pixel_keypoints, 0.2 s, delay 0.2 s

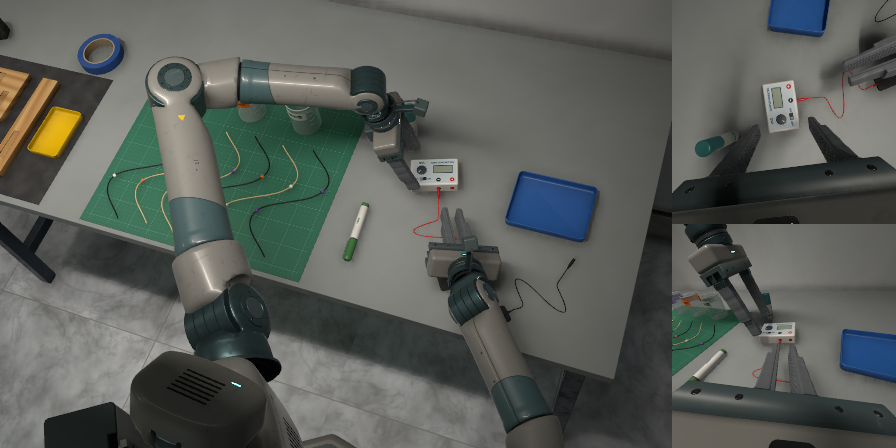R 228 -15 1564, -3 -60 80, 99 7 8, 17. L 160 -124 1642, 40 46 79, -7 88 -47, 88. Camera 1451, -15 -48 -87

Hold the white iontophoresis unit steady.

R623544500 L559376520578455519579390519
